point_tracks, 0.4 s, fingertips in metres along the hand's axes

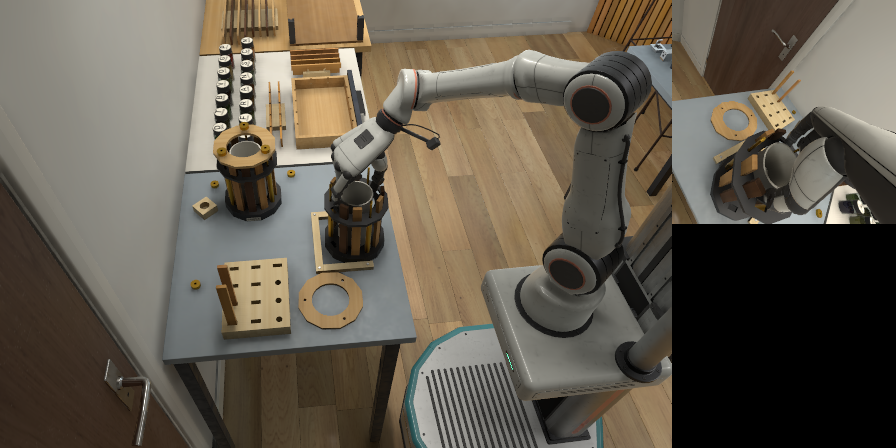R 49 -75 1279, -6 58 81, -87 37 -33, 56, tips 21 13 177, 21 116 178, 9 64 89, -15 61 79, -31 60 72. Base. Camera 1950, 0 -64 -77
0: (359.6, 159.3, 1.182)
1: (367.8, 187.2, 1.292)
2: (341.6, 198.1, 1.267)
3 thumb: (0.021, 0.013, 0.177)
4 index: (0.021, 0.116, 0.178)
5 middle: (0.009, 0.064, 0.089)
6 ring: (-0.015, 0.061, 0.079)
7 little: (-0.031, 0.060, 0.072)
base: (0.000, 0.000, 0.000)

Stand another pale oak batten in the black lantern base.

0: (359.7, 159.3, 1.182)
1: (369.6, 186.5, 1.294)
2: (339.7, 198.9, 1.265)
3 thumb: (0.022, 0.007, 0.177)
4 index: (0.021, 0.125, 0.178)
5 middle: (0.009, 0.063, 0.097)
6 ring: (-0.015, 0.058, 0.088)
7 little: (-0.030, 0.057, 0.079)
